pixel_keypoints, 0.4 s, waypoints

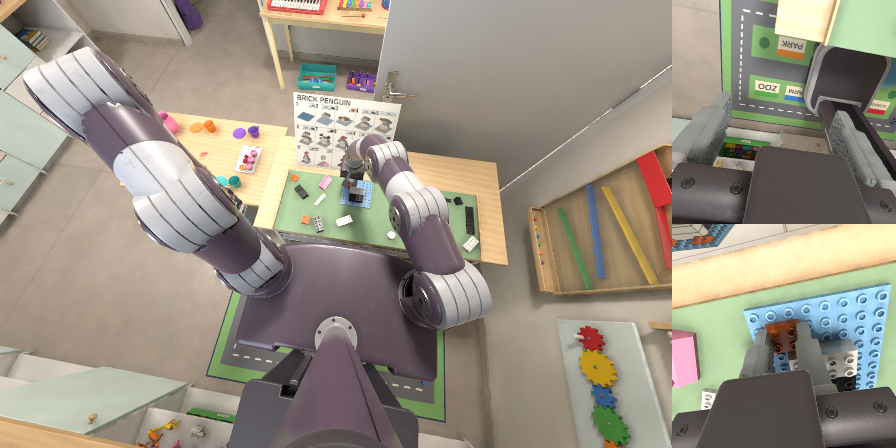R 67 -180 994, 0 36 93, 98 17 -6, 25. L -336 -26 748, 0 36 93, 99 16 -6, 94. Base. Camera 895, 0 -36 -93

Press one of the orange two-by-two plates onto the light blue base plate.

R516414500512438499516438500 L382462500415491500383483500 B500499500
